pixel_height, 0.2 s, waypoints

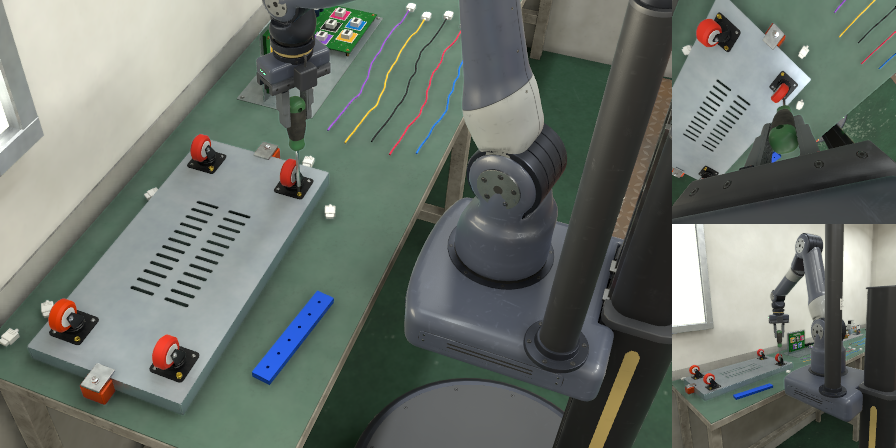R -67 866 1134, 0 100 0, 82 0 58, 31. Base. Camera 1049, 0 70 71, 100 0 0

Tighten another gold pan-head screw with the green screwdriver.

R295115180500500500490
